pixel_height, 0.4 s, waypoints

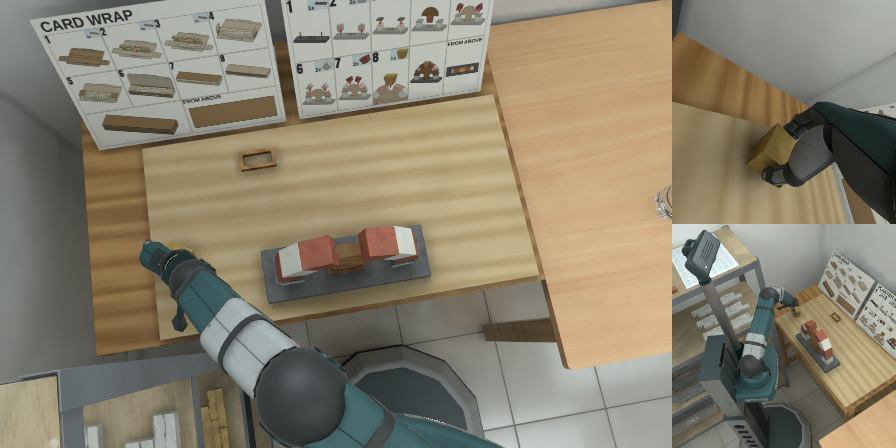R -317 1030 151, 6 99 14, -90 -1 44, 48, tips 16 13 124, 21 75 125, 4 76 125. Base. Camera 1087, 1 98 22, 100 -1 0

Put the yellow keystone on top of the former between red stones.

R174260058474544519485t499503500i500498499m500499500 B500500500
